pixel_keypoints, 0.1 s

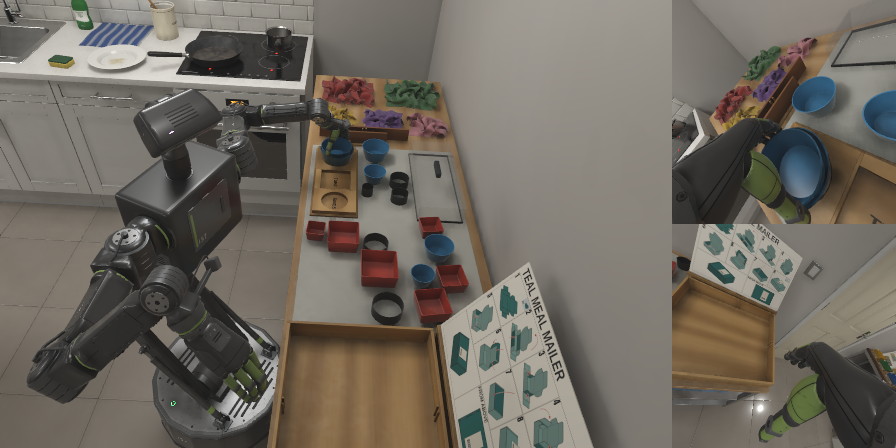R -188 274 906, -5 72 69, 90 33 -28, 96, tips 15 -12 123, 21 106 124, 4 106 125, -13 107 122, -28 104 102. L 4 -295 1840, -3 73 68, -53 57 -63, 96, tips 15 18 120, 21 -111 121, 4 -109 125, -12 -105 122, -28 -104 103. Base. Camera 1140, 5 -72 -69

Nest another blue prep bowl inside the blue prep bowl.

R392663500 L503339498494391498509370498t500504497i500494496m500494496r500494498l500496497 B500500500
